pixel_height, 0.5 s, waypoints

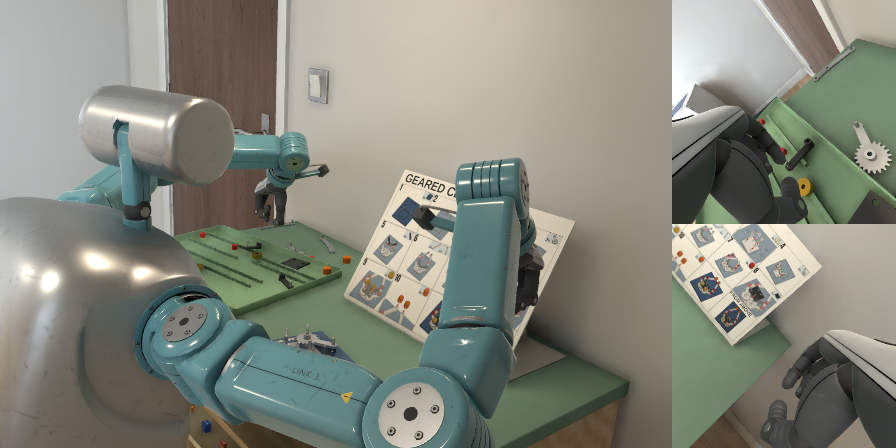R 237 367 782, 0 100 0, 68 0 73, 8, tips 18 30 107, 18 63 108, 6 43 74. L -134 483 1508, 0 100 0, 64 0 -77, 9, tips 17 -30 107, 18 -64 108, 6 -43 74. Base. Camera 574, 1 30 95, 100 -5 0

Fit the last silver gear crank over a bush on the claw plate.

R505321208500500500500t500499500i500500500m500500500 L269224092500500500499t500500500i500500500m500500500 B545503499
